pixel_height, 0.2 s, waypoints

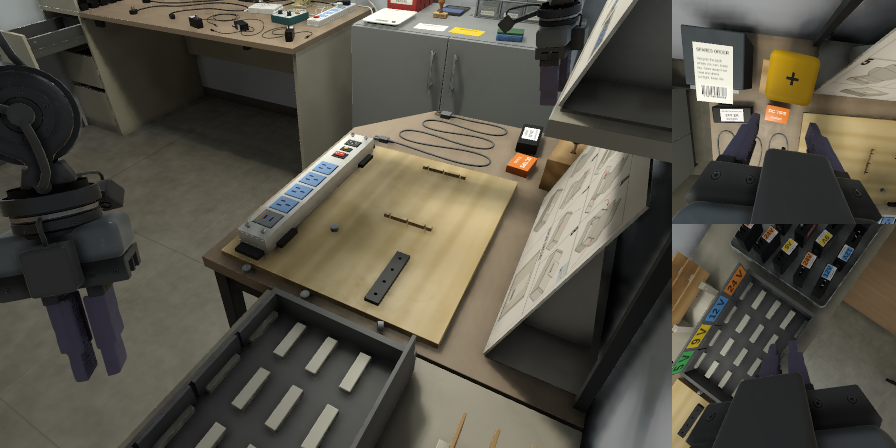R -218 333 231, 10 91 -41, -97 0 -25, 14. L 406 347 817, 17 98 -12, -58 0 -81, 66. Base. Camera 531, -2 63 78, 100 3 0

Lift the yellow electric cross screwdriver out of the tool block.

R099358198 L562098174500501500500 B500500500
